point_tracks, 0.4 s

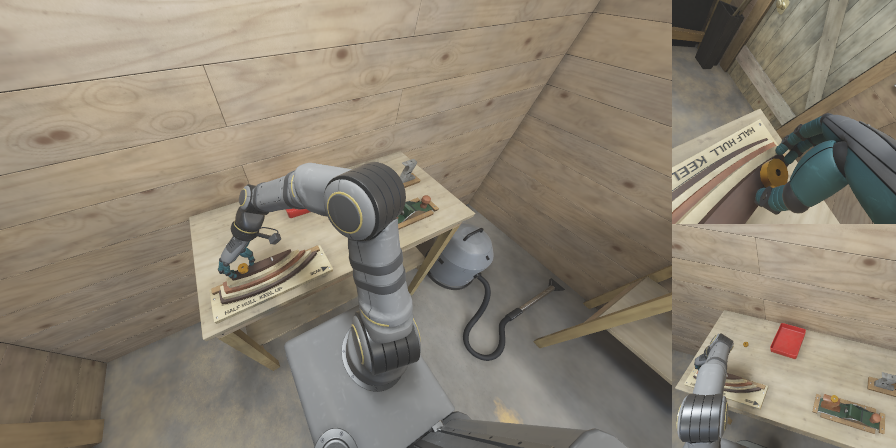R -259 122 619, -1 63 78, -77 49 -40, 40, tips 12 13 105, 18 65 106, 3 65 105. Base. Camera 1554, 0 -63 -77
0: (224.8, 242.8, 0.525)
1: (251.1, 261.1, 0.631)
2: (230.7, 273.4, 0.607)
3: (0.012, 0.013, 0.105)
4: (0.018, 0.065, 0.106)
5: (0.003, 0.065, 0.105)
base: (0.000, 0.000, 0.000)

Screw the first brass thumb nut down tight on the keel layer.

0: (217.7, 248.9, 0.516)
1: (244.4, 267.7, 0.619)
2: (226.6, 278.5, 0.598)
4: (0.018, 0.066, 0.106)
